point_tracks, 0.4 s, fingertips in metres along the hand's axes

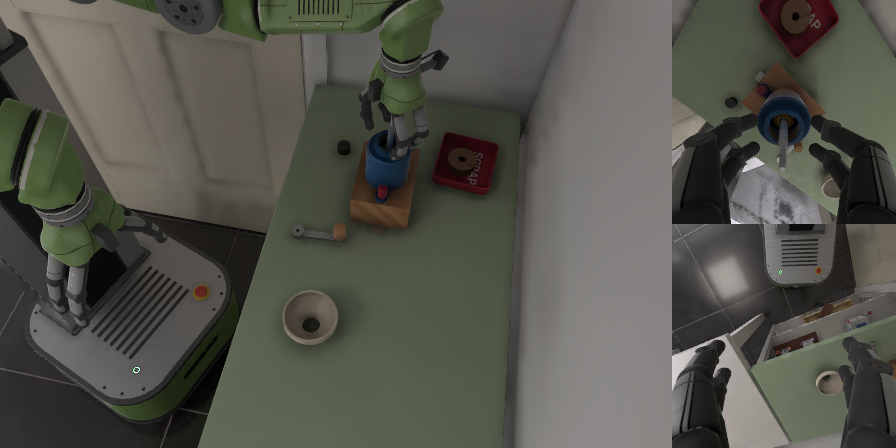R -299 61 772, 1 54 84, 53 -71 45, 126, tips 18 -74 147, 18 74 147, -18 74 147, -18 -74 147. L 92 -152 971, -1 54 84, 51 73 -46, 57, tips 19 37 147, 18 -36 146, -18 -37 147, -18 38 146. Base. Camera 918, 0 -54 -84
0: (77.3, 219.5, 0.671)
1: (71.1, 311.1, 0.739)
2: (148.7, 229.1, 0.805)
3 thumb: (0.018, -0.074, 0.147)
4 index: (0.018, 0.074, 0.147)
5 middle: (-0.018, 0.074, 0.147)
6 ring: (-0.018, -0.074, 0.147)
10: (397.0, 79.3, 0.870)
11: (402.8, 147.8, 0.953)
12: (377.4, 117.7, 0.989)
13 thumb: (0.019, 0.037, 0.147)
14 index: (0.018, -0.036, 0.146)
15 middle: (-0.018, -0.037, 0.147)
16 ring: (-0.018, 0.038, 0.146)
base: (0.000, 0.000, 0.000)

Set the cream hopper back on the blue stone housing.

0: (77.0, 219.5, 0.671)
1: (71.0, 311.1, 0.739)
2: (148.6, 229.1, 0.805)
10: (370.6, 94.3, 0.846)
11: (381.8, 172.5, 0.919)
12: (351.6, 123.5, 0.975)
13 thumb: (0.019, 0.055, 0.147)
14 index: (0.018, -0.055, 0.147)
15 middle: (-0.018, -0.055, 0.147)
16 ring: (-0.018, 0.055, 0.146)
